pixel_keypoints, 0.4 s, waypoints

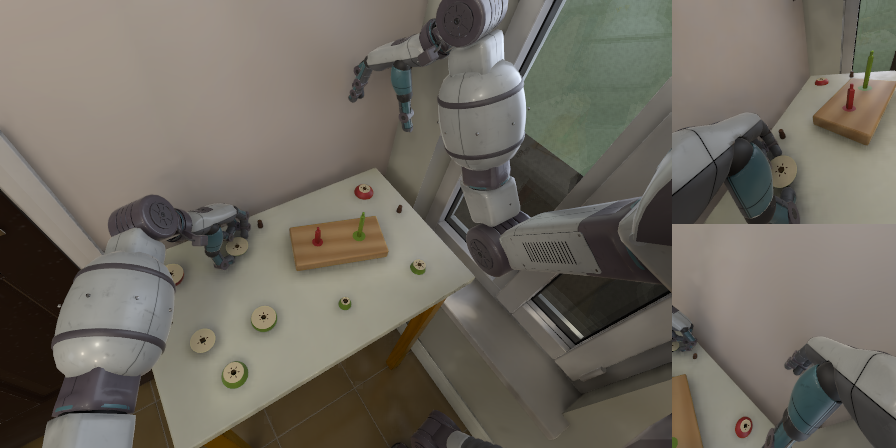R 95 -246 754, -6 60 79, -72 -58 38, 119, tips 21 -14 152, 30 130 154, 6 130 155. L -232 57 840, 22 65 72, -29 75 -59, 35, tips 23 -20 138, 23 -96 141, 9 -54 93. Camera 723, 6 -60 -79

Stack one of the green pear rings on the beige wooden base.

R553243502568349501519305501 L378486505397547507406525501t501494495i502506495m500500500
